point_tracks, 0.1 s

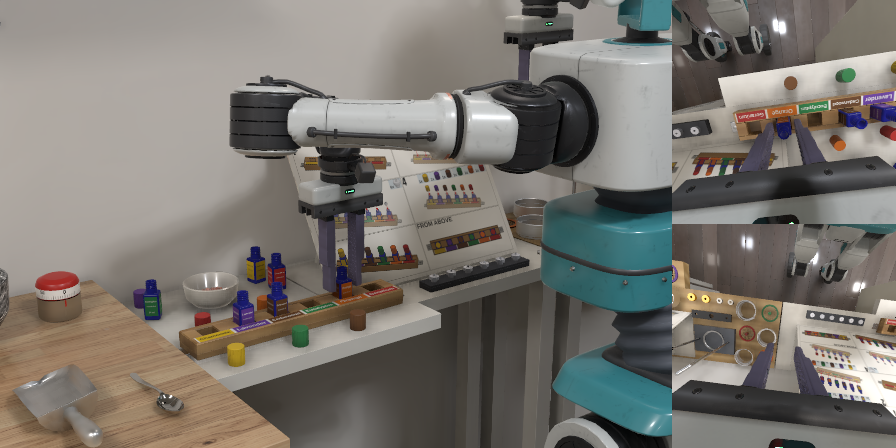R 368 -216 1703, 2 96 29, -84 17 -52, 38. L 10 89 1474, 2 96 29, -83 18 -53, 38. Base. Camera 554, -2 -96 -29
0: (537.6, 39.8, 1.668)
1: (546.0, 104.1, 1.718)
2: (523.2, 107.5, 1.688)
10: (340.2, 206.7, 1.439)
11: (326.1, 282.8, 1.459)
12: (356.0, 275.2, 1.490)
base: (0.000, 0.000, 0.000)

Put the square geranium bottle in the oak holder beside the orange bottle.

0: (537.7, 39.9, 1.668)
1: (546.1, 104.2, 1.718)
2: (523.3, 107.6, 1.688)
10: (340.2, 204.9, 1.439)
11: (326.0, 280.9, 1.458)
12: (356.1, 273.5, 1.489)
